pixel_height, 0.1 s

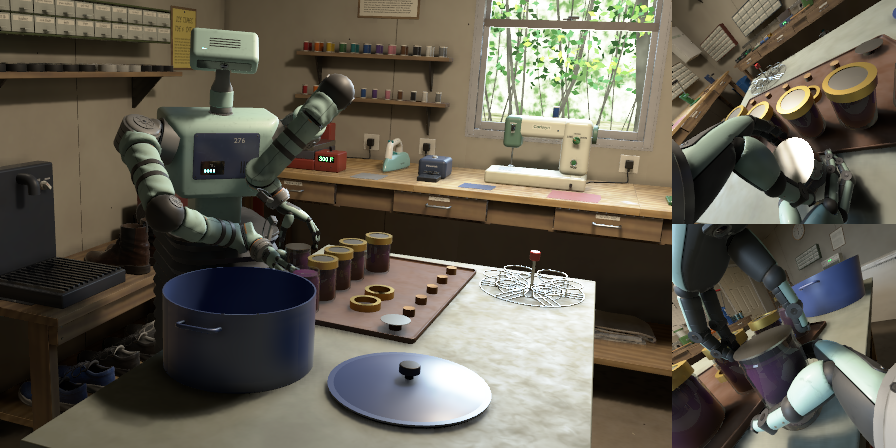R -65 534 1771, 94 34 -9, -10 0 -99, 79, tips 13 -6 104, 20 85 105, 5 87 105. L -75 469 1770, 3 98 -17, -99 0 -15, 72, tips 13 3 104, 20 -82 105, 5 -80 106. Base. Camera 571, 1 23 97, 100 -5 0

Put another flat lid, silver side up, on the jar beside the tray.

R300269037500500500487t500509500i500494500m500494500 L303238122501495500503t500502500i500499500m500495500 B500500500
